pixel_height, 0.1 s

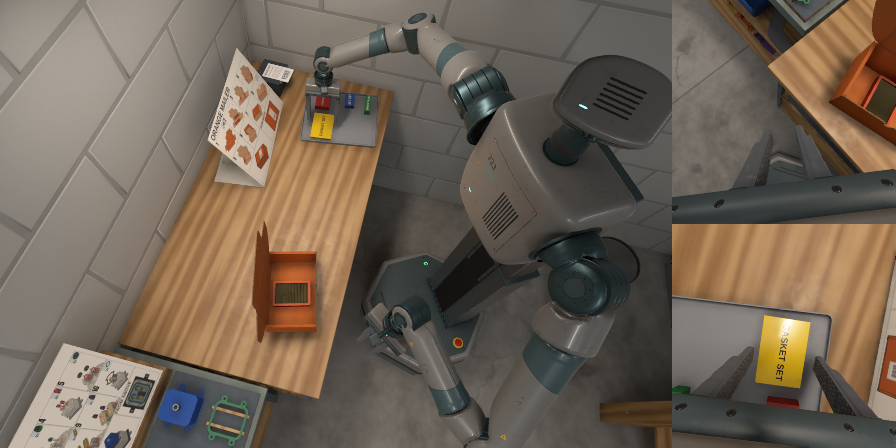R -5 1269 1074, -2 99 -14, -99 0 12, 96. L 136 1172 176, -30 94 -13, -67 -11 74, 36. Base. Camera 1329, 4 90 43, 100 -4 0

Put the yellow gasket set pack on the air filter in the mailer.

R321117054500500500500 L366343157500500500500 B500500500
